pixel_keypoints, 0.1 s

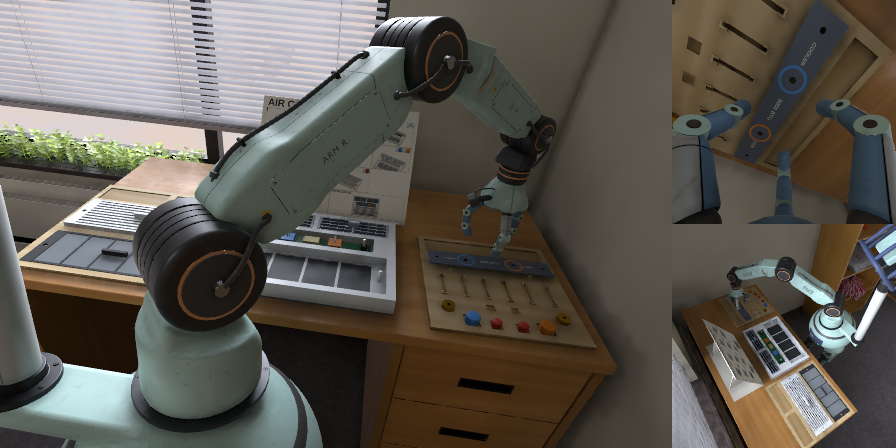R 349 33 883, -7 84 54, 9 -53 84, 82, tips 0 -49 147, 42 24 146, -42 25 146. Base. Camera 562, 7 -84 -54

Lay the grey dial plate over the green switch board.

R671460510661549507650508512t500500500i500500500m500500500 B500500500
